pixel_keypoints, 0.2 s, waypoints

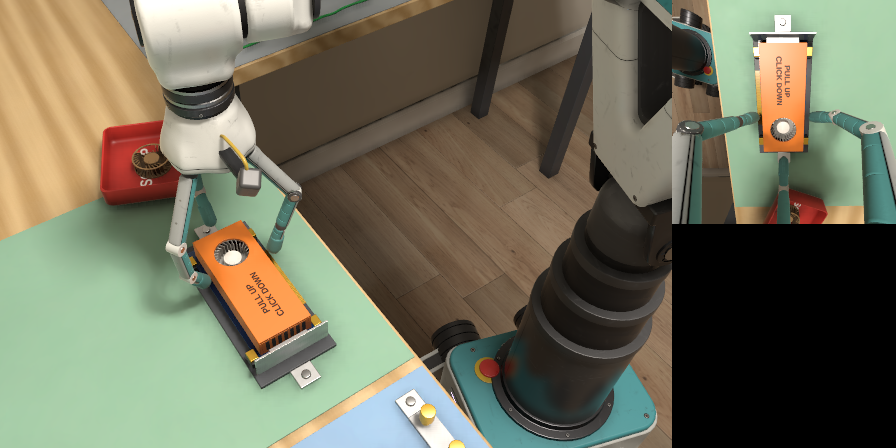R -116 24 737, 0 65 76, -100 4 -3, 80, tips 0 -47 199, 41 23 199, -40 23 199. Camera 630, 0 -64 -77

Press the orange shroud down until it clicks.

R376402489440520490342526490t500500500i500500500
